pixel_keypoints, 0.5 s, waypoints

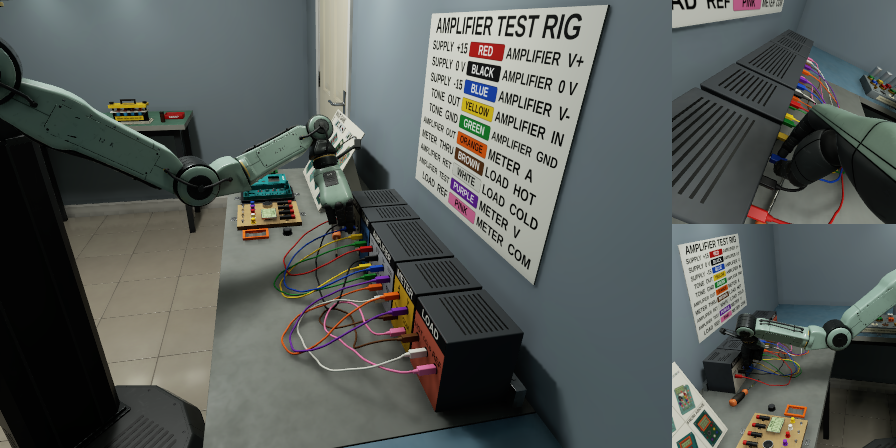R 32 3 1102, 20 81 56, 13 54 -83, 0, tips 19 45 148, 21 70 151, 9 54 76, -14 52 67. Base. Camera 576, 1 -90 -44

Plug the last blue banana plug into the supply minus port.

R505442503512497502513503502t504517494i503481493m500500500r500500500 B500500500
